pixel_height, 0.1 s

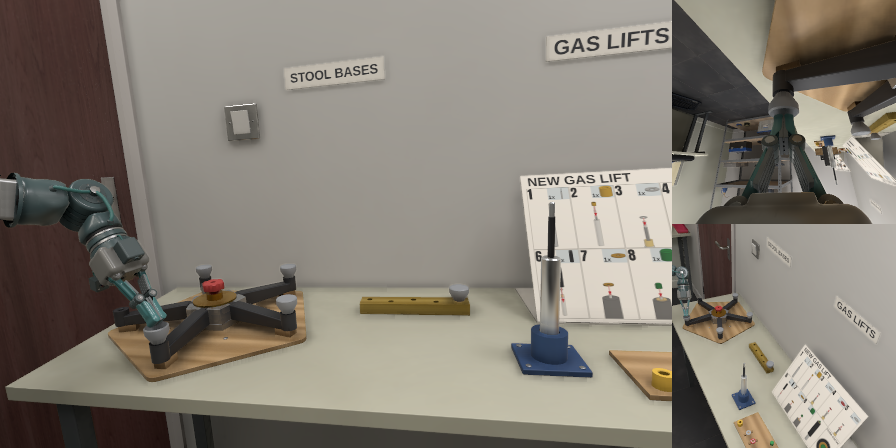R -317 243 631, 53 80 -27, 47 -1 88, 0. Base. Camera 343, -1 17 98, 100 7 0

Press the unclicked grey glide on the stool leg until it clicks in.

R154315099 B500500500
